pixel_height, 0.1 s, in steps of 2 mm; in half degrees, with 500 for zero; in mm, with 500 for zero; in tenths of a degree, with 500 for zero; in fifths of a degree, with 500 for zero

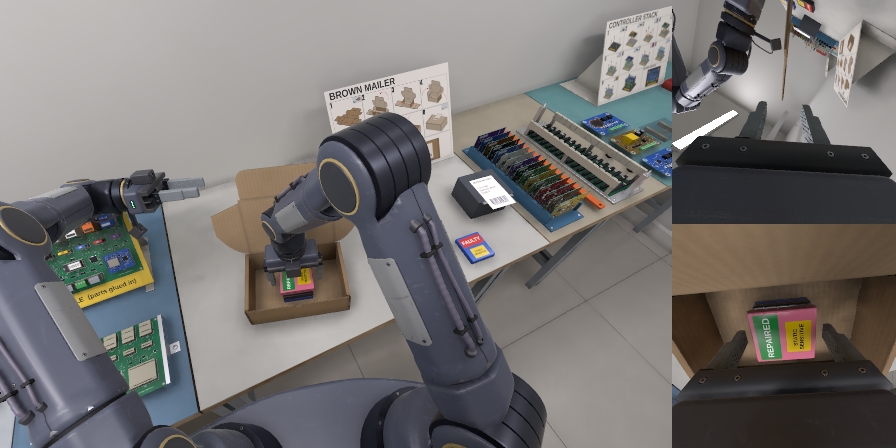R -96 696 379, 0 100 0, 99 0 16, 100. L -300 495 485, 99 0 16, -15 38 91, 44. Base. Head -10 52. Camera 1544, 0 79 61, 100 0 0

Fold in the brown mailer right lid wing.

R295276425 L195186524 B500500500 E499500
